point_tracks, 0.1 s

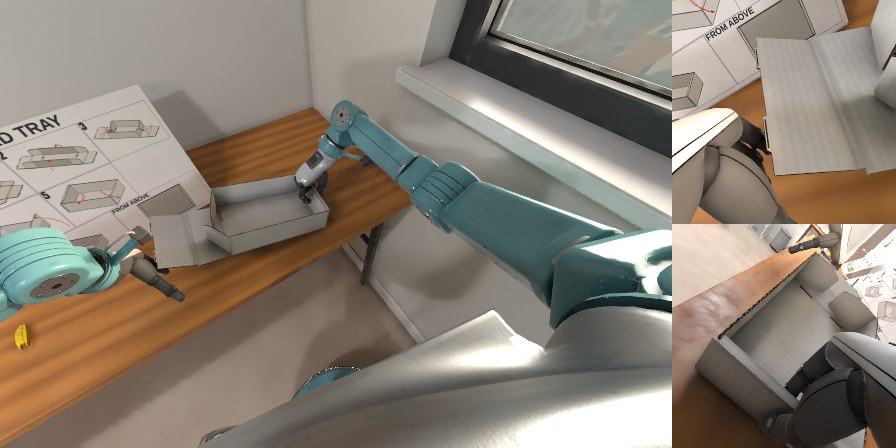R -66 -68 652, -7 60 80, -87 35 -34, 0, tips 17 36 125, 16 56 123, 7 45 59. L -341 120 495, 38 59 71, 71 31 -64, 67, tips 15 9 124, 15 -103 125, 6 -43 75. Base. Camera 527, 0 -57 -82
0: (310.0, 162.5, 0.556)
1: (314.0, 196.7, 0.655)
2: (307.3, 199.0, 0.649)
3: (0.017, 0.036, 0.125)
4: (0.016, 0.056, 0.123)
5: (0.007, 0.045, 0.059)
10: (107.7, 251.7, 0.410)
11: (175.1, 291.7, 0.468)
12: (163.7, 271.8, 0.523)
13: (0.015, 0.009, 0.124)
14: (0.015, -0.103, 0.125)
15: (0.006, -0.043, 0.075)
base: (0.000, 0.000, 0.000)

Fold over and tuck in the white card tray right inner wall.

0: (310.2, 166.4, 0.564)
1: (314.6, 199.9, 0.663)
2: (308.0, 202.3, 0.656)
3: (0.017, 0.051, 0.120)
4: (0.017, 0.052, 0.122)
5: (0.007, 0.045, 0.062)
10: (110.0, 253.4, 0.415)
11: (176.3, 292.7, 0.473)
12: (164.9, 272.9, 0.529)
14: (0.016, -0.103, 0.124)
